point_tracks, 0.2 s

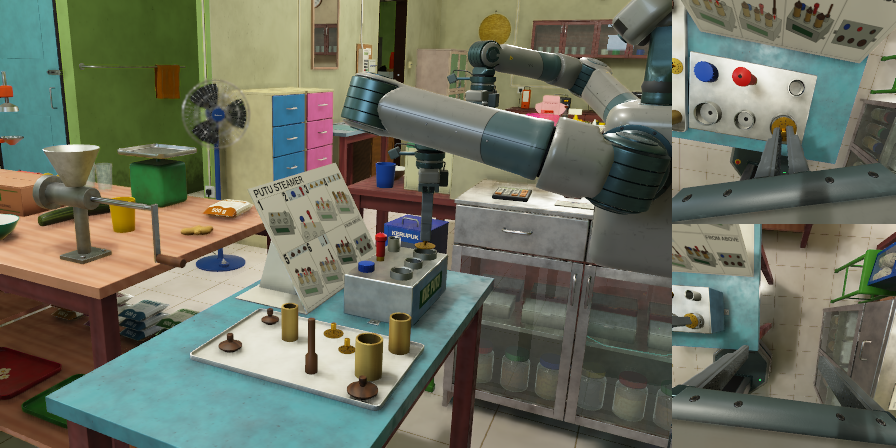R 394 -203 1655, -2 97 26, 53 -21 82, 128. L 218 26 1441, -1 97 26, 14 -26 96, 10. Base. Camera 550, 2 -96 -26
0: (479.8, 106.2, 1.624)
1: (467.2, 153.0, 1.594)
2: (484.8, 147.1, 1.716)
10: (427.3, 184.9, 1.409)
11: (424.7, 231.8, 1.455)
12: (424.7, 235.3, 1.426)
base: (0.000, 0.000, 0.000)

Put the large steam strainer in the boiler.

0: (479.8, 106.2, 1.624)
1: (467.2, 153.1, 1.594)
2: (484.8, 147.1, 1.716)
10: (427.4, 185.0, 1.408)
11: (424.8, 232.1, 1.452)
12: (424.8, 235.2, 1.426)
